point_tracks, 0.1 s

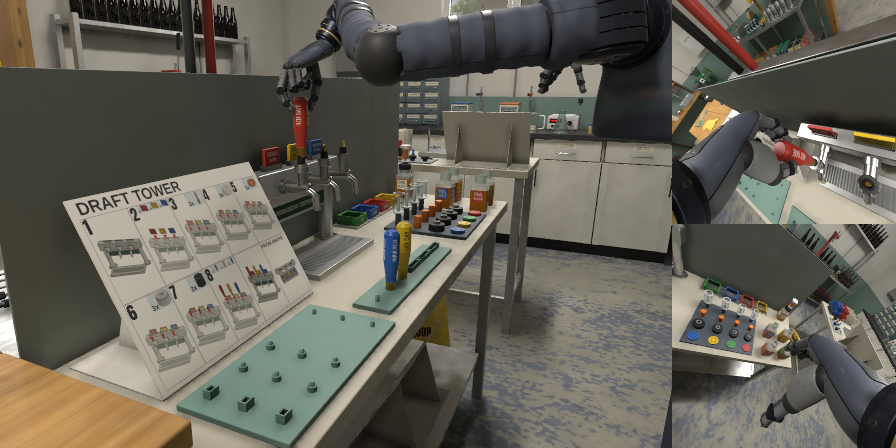R 631 -378 1421, 0 97 26, -65 -19 73, 96, tips 15 -12 123, 21 106 124, 4 106 125, -13 107 122, -28 104 102. L -75 -256 1092, -1 97 26, 95 -8 31, 25, tips 16 -27 124, 24 -67 125, 7 -68 126, -10 -40 63, -21 -40 57. Base. Camera 1233, 0 -97 -26
0: (565.6, 42.5, 1.390)
1: (581.6, 87.9, 1.379)
2: (541.0, 87.9, 1.464)
3: (0.015, -0.012, 0.123)
4: (0.021, 0.106, 0.124)
5: (0.004, 0.106, 0.125)
6: (-0.013, 0.107, 0.122)
7: (-0.028, 0.104, 0.102)
10: (299.3, 45.1, 1.060)
11: (310.1, 104.0, 1.099)
12: (289.7, 104.1, 1.085)
13: (0.016, -0.027, 0.124)
14: (0.024, -0.067, 0.125)
15: (0.007, -0.068, 0.126)
16: (-0.010, -0.040, 0.063)
17: (-0.021, -0.040, 0.057)
base: (0.000, 0.000, 0.000)

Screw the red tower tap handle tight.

0: (565.9, 42.6, 1.390)
1: (581.9, 87.9, 1.379)
2: (541.3, 87.9, 1.464)
10: (299.7, 45.1, 1.061)
11: (307.1, 104.1, 1.096)
12: (293.6, 104.2, 1.088)
13: (0.016, -0.042, 0.120)
14: (0.023, -0.060, 0.123)
15: (0.006, -0.059, 0.123)
16: (-0.010, -0.040, 0.060)
17: (-0.020, -0.040, 0.056)
